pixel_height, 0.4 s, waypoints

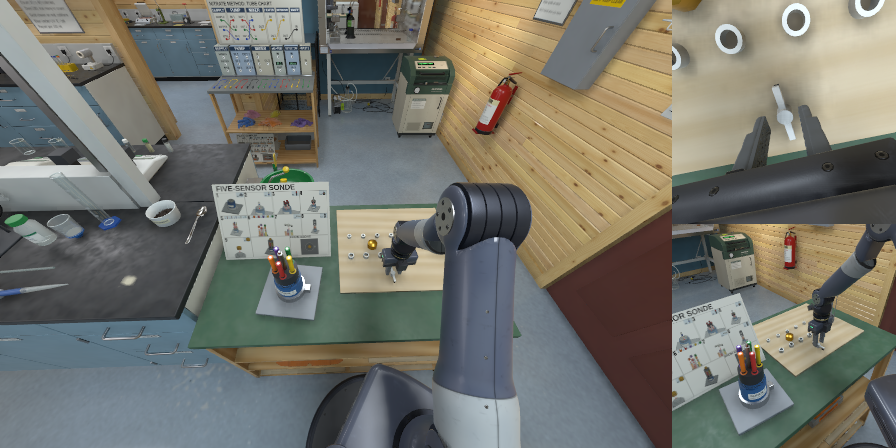R 212 733 416, 0 100 0, 100 0 9, 34. Base. Head 33 49. Camera 774, 0 75 66, 100 0 0

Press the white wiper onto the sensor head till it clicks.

R392272025 B500500500 E499500
